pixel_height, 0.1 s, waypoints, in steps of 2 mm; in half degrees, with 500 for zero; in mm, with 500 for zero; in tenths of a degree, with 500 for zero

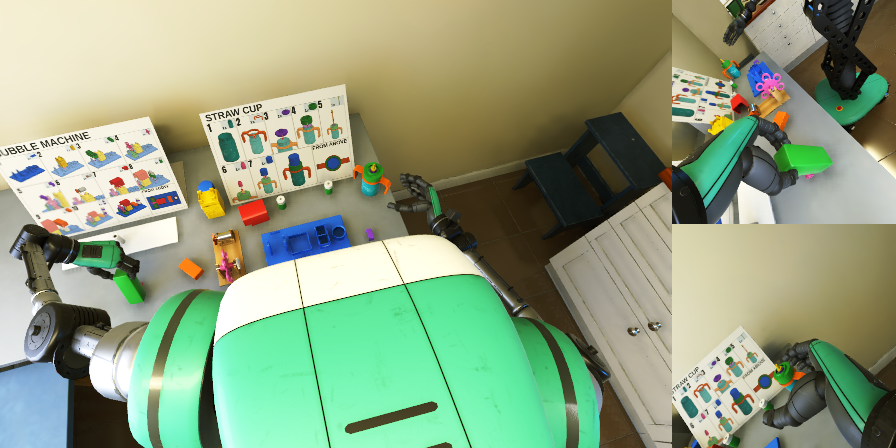R 173 865 523, -88 24 40, 41 1 91, 81, tips 15 -1 124, 21 95 125, 4 95 125, -13 95 122, -27 93 108. L -566 945 312, 0 100 -8, -98 -2 -20, 33, tips 16 -22 124, 24 -71 125, 7 -71 125, -10 -43 56, -22 -42 51. Base. Camera 1849, 0 90 44, 100 0 0

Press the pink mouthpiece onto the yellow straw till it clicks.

R397190492500500499499t500500500i500500500m500500500r500500500l499503499 L118278458512494503485t502471491i498514496m499514495r500500500l500500501 B500500500
